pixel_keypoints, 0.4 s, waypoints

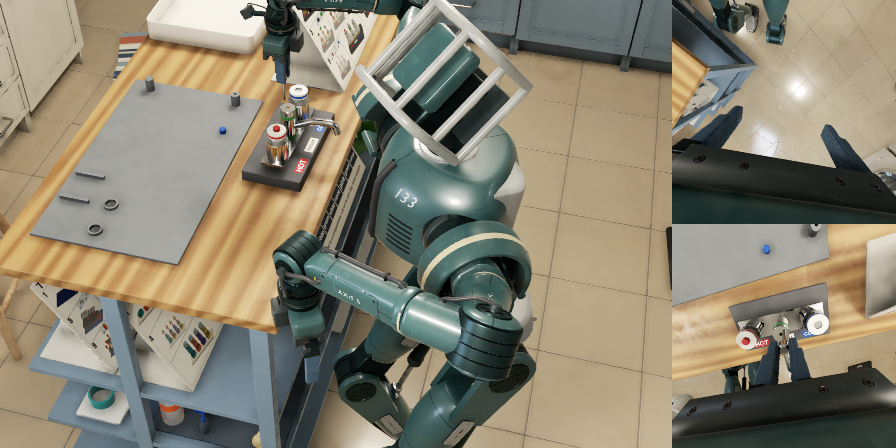R -116 -328 2120, -1 70 72, 30 -68 67, 15. L -52 194 1538, 0 70 71, 25 69 -68, 110. Base. Camera 1485, 0 -70 -71

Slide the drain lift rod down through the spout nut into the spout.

R448212496448286497452275495 L464606500476727500457633500 B500500500
